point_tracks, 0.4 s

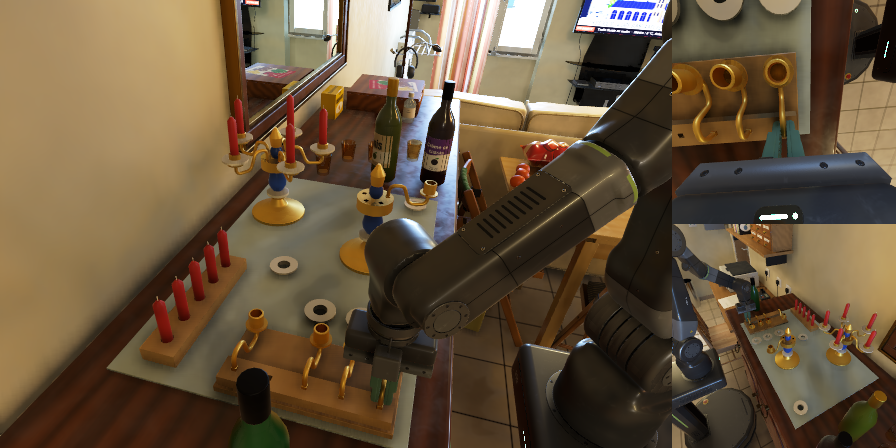R 64 233 582, -5 86 51, 97 17 -19, 7. Base. Camera 563, 4 -84 -54
0: (392.1, 327.4, 0.521)
1: (371.9, 388.8, 0.584)
2: (391.0, 393.6, 0.579)
base: (0.000, 0.000, 0.000)

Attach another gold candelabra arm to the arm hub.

0: (395.6, 294.6, 0.506)
1: (376.7, 361.9, 0.569)
2: (391.4, 365.4, 0.565)
